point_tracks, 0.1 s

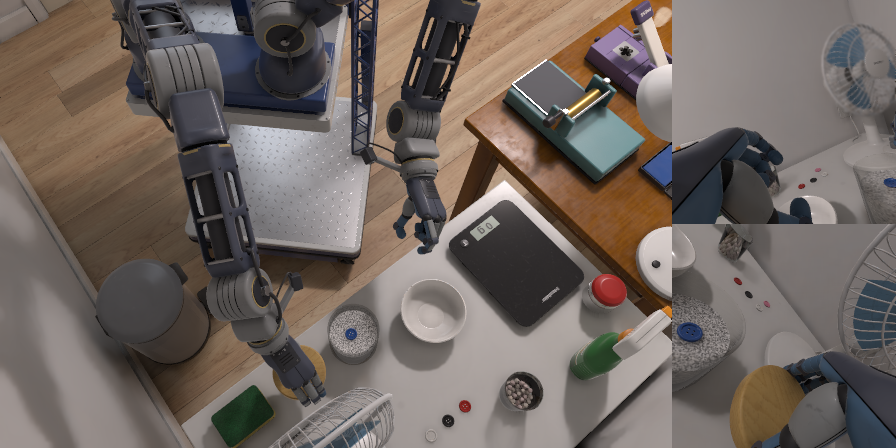R -57 248 947, 3 41 91, 61 71 -34, 81, tips 12 -11 103, 18 88 105, 3 86 105, -11 83 103. L 126 38 956, -27 90 34, -49 -43 75, 27, tips 13 -12 90, 13 -66 92, 5 -36 62, -9 -34 55. Camera 1900, -3 -41 -91
0: (294.0, 356.0, 0.837)
1: (283.7, 346.4, 0.964)
2: (318.9, 394.4, 0.929)
3: (0.012, -0.011, 0.103)
4: (0.018, 0.088, 0.105)
5: (0.003, 0.086, 0.105)
6: (-0.011, 0.083, 0.103)
10: (432.2, 180.2, 0.915)
11: (401.2, 239.3, 0.974)
12: (417.6, 252.1, 0.938)
13: (0.013, -0.012, 0.090)
14: (0.013, -0.066, 0.092)
15: (0.005, -0.036, 0.062)
16: (-0.009, -0.034, 0.055)

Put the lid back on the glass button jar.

0: (298.1, 345.1, 0.804)
1: (288.5, 338.8, 0.929)
2: (321.7, 383.6, 0.898)
3: (0.011, 0.009, 0.106)
4: (0.017, 0.076, 0.108)
5: (0.004, 0.076, 0.105)
6: (-0.010, 0.078, 0.103)
10: (432.1, 180.2, 0.915)
11: (401.1, 239.3, 0.974)
12: (417.6, 252.1, 0.938)
13: (0.013, -0.012, 0.091)
14: (0.014, -0.067, 0.092)
